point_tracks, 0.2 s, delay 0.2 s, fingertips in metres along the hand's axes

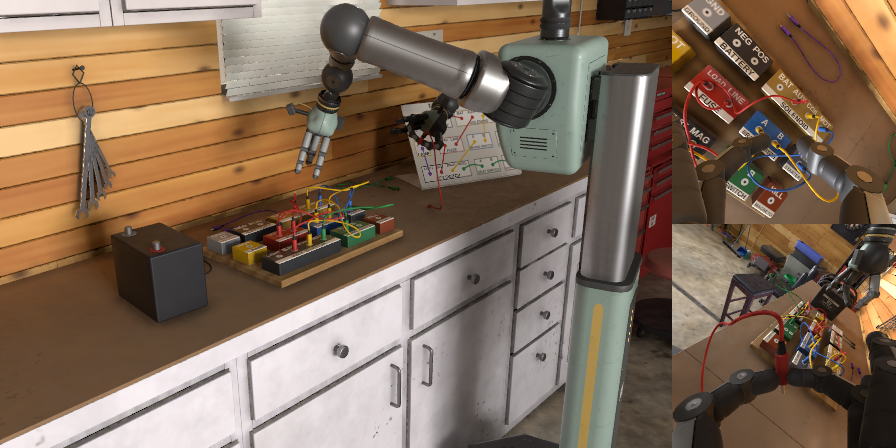R 243 -238 1962, -46 61 -65, -82 -58 4, 5, tips 0 -13 128, 23 83 143, 0 10 130, -23 84 143. L -68 -179 1761, -30 76 58, 7 -59 81, 24, tips 0 22 145, 23 -98 133, 0 -20 147, -23 -102 129. Base. Camera 658, -2 -94 -33
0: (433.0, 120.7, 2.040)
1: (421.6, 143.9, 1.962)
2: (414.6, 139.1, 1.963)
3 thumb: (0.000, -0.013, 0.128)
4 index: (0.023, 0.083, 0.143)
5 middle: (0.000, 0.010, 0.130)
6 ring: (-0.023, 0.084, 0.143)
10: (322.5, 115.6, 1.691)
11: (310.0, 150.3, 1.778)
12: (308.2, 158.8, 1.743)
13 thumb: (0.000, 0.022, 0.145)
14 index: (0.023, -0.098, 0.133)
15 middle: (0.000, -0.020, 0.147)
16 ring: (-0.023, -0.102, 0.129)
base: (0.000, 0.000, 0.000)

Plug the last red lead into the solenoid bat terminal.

0: (426.8, 131.9, 1.980)
1: (420.4, 157.3, 1.898)
2: (414.4, 153.6, 1.896)
3 thumb: (0.000, -0.005, 0.123)
5 middle: (0.000, -0.004, 0.121)
6 ring: (-0.023, 0.089, 0.140)
10: (370.0, 106.6, 1.706)
11: (353.8, 137.3, 1.802)
12: (351.2, 146.5, 1.769)
14 index: (0.023, -0.103, 0.129)
